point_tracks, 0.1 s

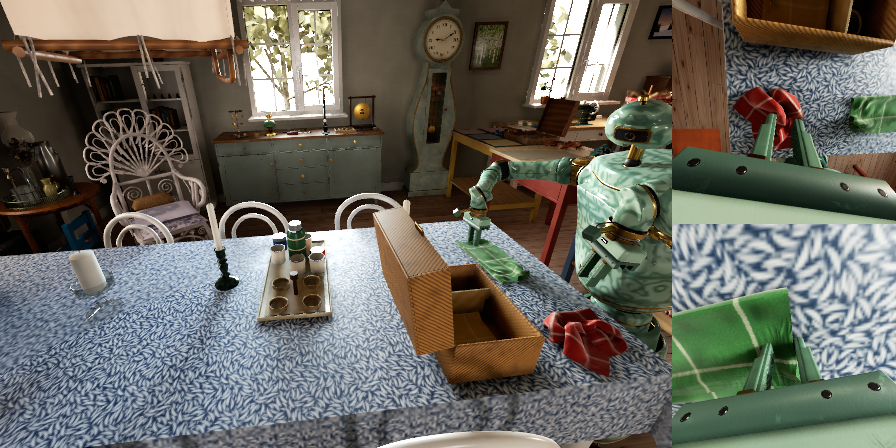R 576 72 1329, 4 91 40, -22 -39 90, 28. L 598 126 752, -11 82 57, 4 -57 82, 22. Base. Camera 683, -3 -90 -44
0: (476.4, 213.7, 1.281)
1: (475.8, 242.7, 1.308)
2: (468.8, 237.8, 1.351)
10: (618.0, 235.8, 0.684)
11: (581.5, 269.9, 0.769)
12: (592.3, 282.3, 0.734)
base: (0.000, 0.000, 0.000)

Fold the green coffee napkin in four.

0: (476.5, 214.4, 1.281)
1: (475.3, 242.9, 1.312)
2: (469.6, 238.8, 1.347)
10: (617.7, 235.8, 0.684)
11: (581.3, 269.9, 0.769)
12: (592.1, 282.3, 0.735)
